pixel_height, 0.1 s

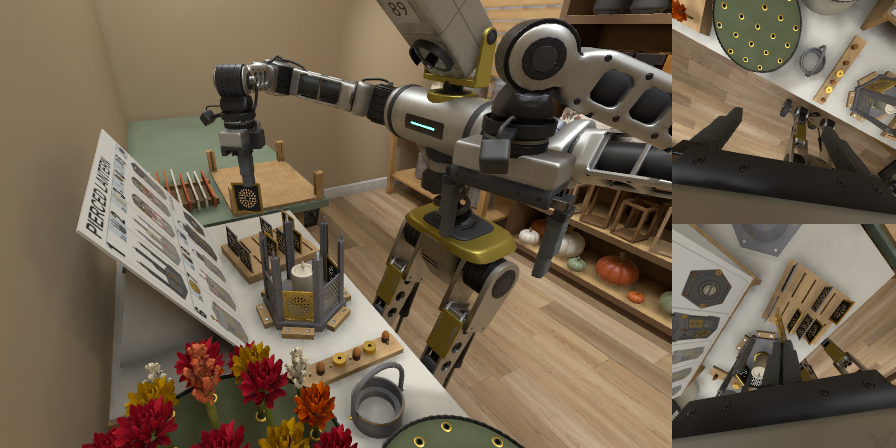R -194 306 758, 3 100 0, 19 0 98, 2. L 188 235 376, 0 100 -1, -67 1 75, 110. Base. Camera 546, 0 48 88, 100 0 0

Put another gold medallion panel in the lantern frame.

R255178256500454498498 L489243311
